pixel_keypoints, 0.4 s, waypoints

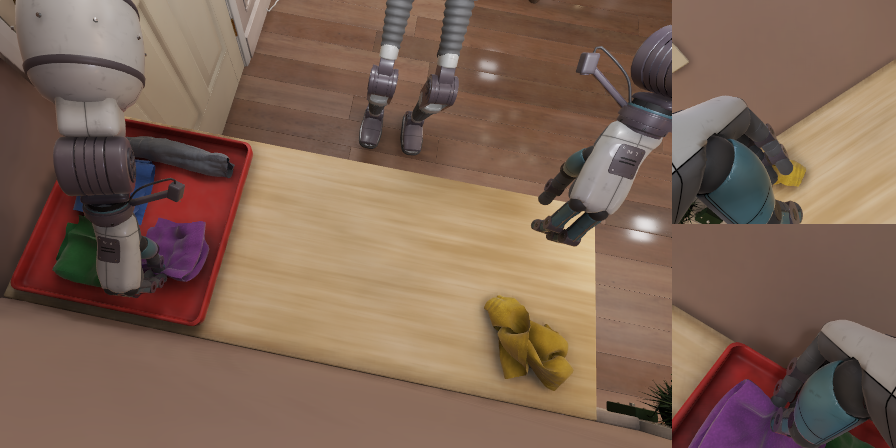R -339 92 695, -2 27 96, -21 94 -26, 0, tips 21 48 153, 32 65 155, 8 63 156. L 351 -22 616, -12 36 93, 28 -88 38, 32, tips 21 -32 153, 30 -84 154, 6 -84 155. Base. Camera 765, 3 -29 -96

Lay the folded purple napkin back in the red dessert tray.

R290567522322583514318598511t504535484i497478489m499485492 L765428500709457501707501498t500498500i500501500 B500500500
